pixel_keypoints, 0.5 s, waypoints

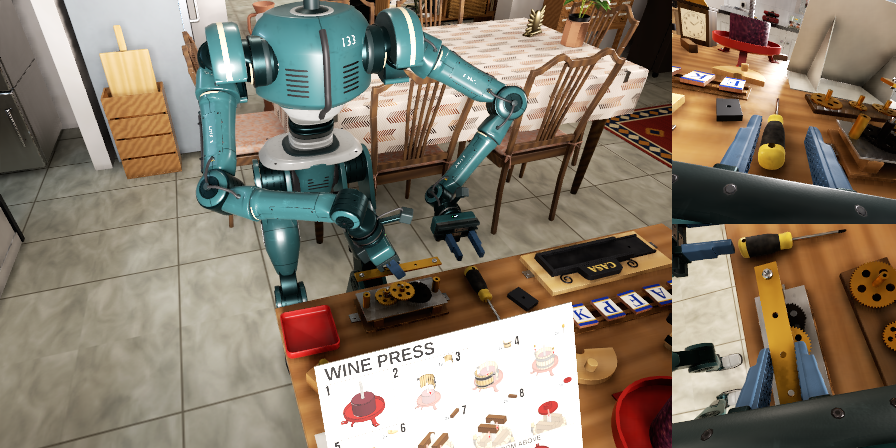R 131 95 999, 51 60 62, 26 58 -77, 24. L 326 71 1127, 20 69 -69, -98 13 -15, 46. Base. Camera 816, -1 -79 -61

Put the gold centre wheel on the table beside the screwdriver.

R453483510484535490485545507 L597459381595534419616531412 B500500500
